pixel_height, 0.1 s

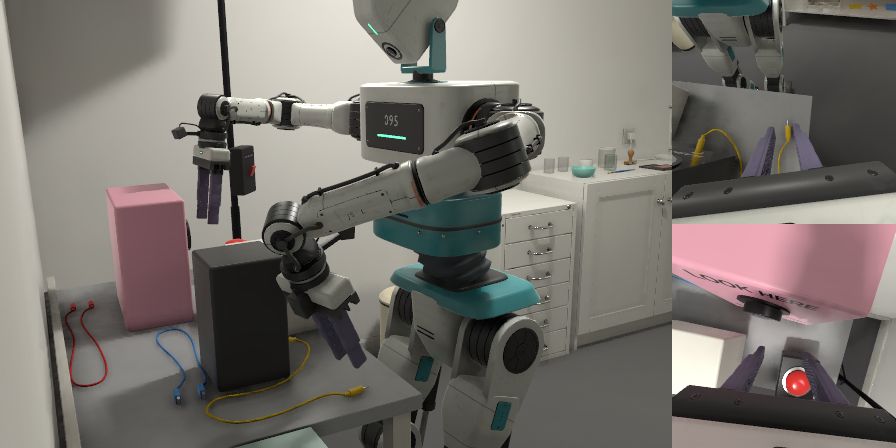R -318 330 1519, -12 99 -7, -50 1 87, 70. L 7 447 975, 33 90 30, 66 0 -75, 32. Base. Camera 520, -1 23 97, 100 3 0

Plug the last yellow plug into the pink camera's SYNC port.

R207215189500500500500 L349354072499510500500 B500500500
